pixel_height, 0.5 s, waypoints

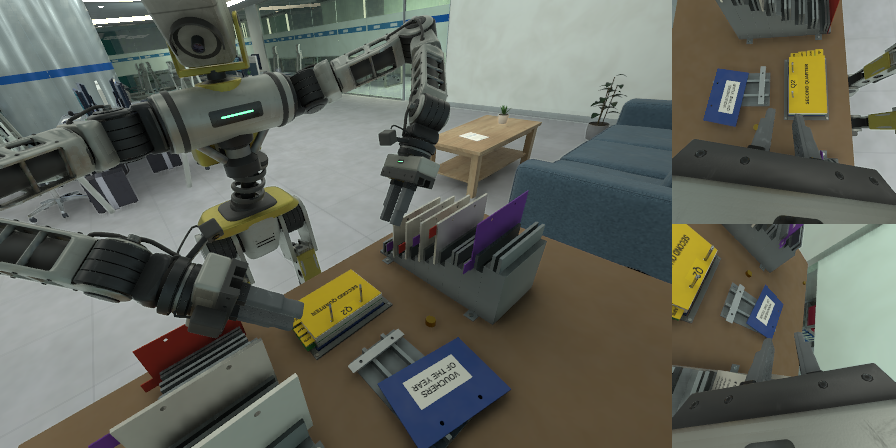R -97 309 269, 85 52 4, 52 -83 -22, 30. L 76 320 507, -41 82 -40, -43 21 88, 25. Base. Camera 544, -6 54 84, 99 11 0

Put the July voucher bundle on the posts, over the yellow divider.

R285318238496497496502 L462190237551474459500 B500500500
